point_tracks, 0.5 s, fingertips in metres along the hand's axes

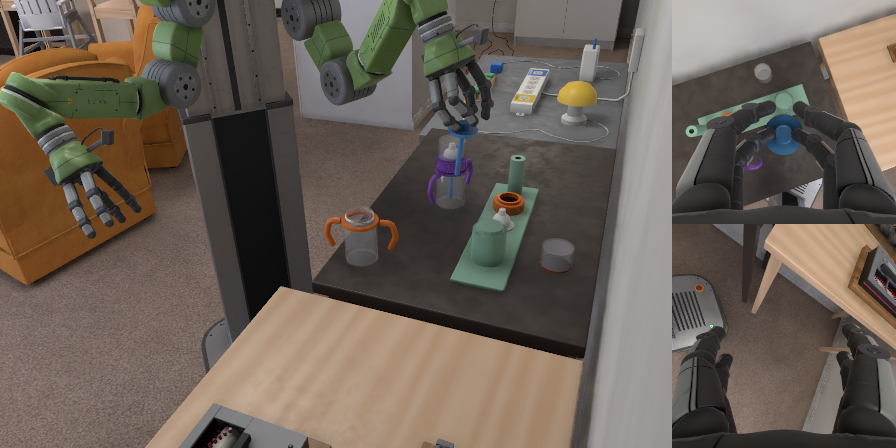R -401 -10 1061, 54 83 16, 1 18 -98, 126, tips 18 -74 147, 18 74 147, -18 74 147, -18 -74 147. L 239 -188 1042, 40 90 16, -71 41 -57, 18, tips 18 17 147, 18 -17 146, -18 -18 147, -18 18 146. Base. Camera 1516, -7 -84 -53
0: (72.4, 161.1, 1.042)
1: (126.6, 210.8, 1.133)
2: (97.3, 224.5, 0.989)
3 thumb: (0.018, -0.074, 0.147)
4 index: (0.018, 0.074, 0.147)
5 middle: (-0.018, 0.074, 0.147)
6 ring: (-0.018, -0.074, 0.147)
10: (444.9, 52.4, 1.022)
11: (463.3, 120.1, 1.031)
12: (475.7, 113.5, 1.053)
13 thumb: (0.018, 0.017, 0.147)
14 index: (0.018, -0.017, 0.146)
15 middle: (-0.018, -0.018, 0.147)
16 ring: (-0.018, 0.018, 0.146)
base: (0.000, 0.000, 0.000)

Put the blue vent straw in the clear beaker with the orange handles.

0: (72.2, 161.1, 1.043)
1: (126.5, 210.7, 1.133)
2: (97.1, 224.3, 0.989)
10: (380.5, 63.4, 1.027)
11: (390.6, 132.1, 1.026)
12: (408.9, 127.2, 1.040)
14 index: (0.018, -0.017, 0.147)
15 middle: (-0.018, -0.012, 0.145)
16 ring: (-0.018, 0.012, 0.145)
